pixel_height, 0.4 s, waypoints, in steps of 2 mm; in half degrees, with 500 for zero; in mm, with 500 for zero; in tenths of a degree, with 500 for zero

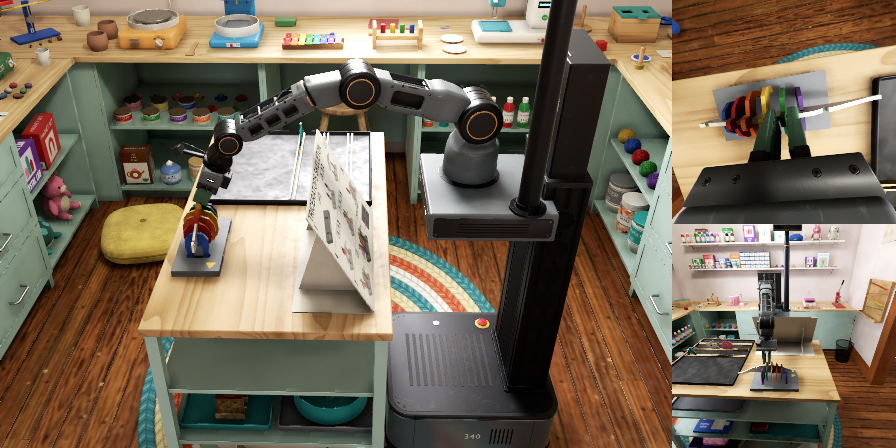R -353 962 1549, -44 90 0, 0 0 100, 12. Base. Camera 1879, -1 56 83, 100 1 0

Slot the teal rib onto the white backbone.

R202182477500512498518
